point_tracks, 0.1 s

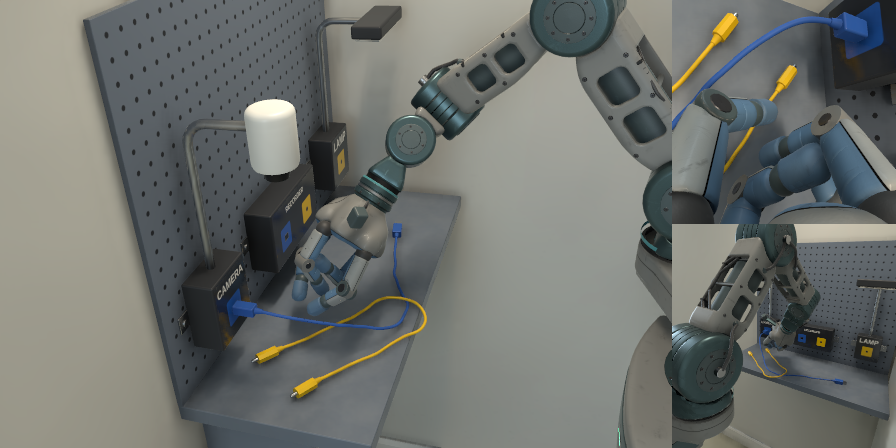R -39 103 985, -55 84 4, -54 -39 75, 19, tips 0 -20 157, -14 0 131, 0 18 157, 23 0 97. Base. Camera 1464, -7 -86 -50
0: (354.0, 225.1, 0.979)
1: (314.8, 302.2, 0.970)
2: (301.0, 289.5, 0.999)
3: (0.000, -0.020, 0.157)
4: (-0.014, 0.000, 0.131)
5: (0.000, 0.018, 0.157)
6: (0.023, 0.000, 0.097)
base: (0.000, 0.000, 0.000)

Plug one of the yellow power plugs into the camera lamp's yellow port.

0: (352.6, 227.2, 0.979)
1: (312.7, 304.0, 0.969)
2: (299.0, 291.3, 0.998)
4: (-0.016, 0.000, 0.129)
6: (0.023, 0.000, 0.099)
